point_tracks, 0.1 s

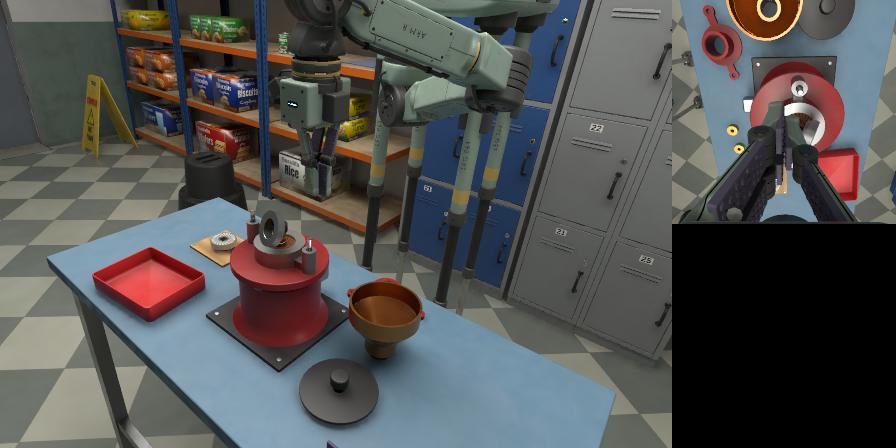R -31 -60 621, -4 88 48, -66 34 -67, 0. Camera 512, 5 -88 -47
0: (314.9, 99.0, 0.564)
1: (318.5, 180.4, 0.628)
2: (309.0, 184.1, 0.615)

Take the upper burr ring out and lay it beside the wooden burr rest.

0: (297.6, 101.7, 0.565)
1: (313.4, 175.9, 0.648)
2: (292.6, 191.8, 0.603)
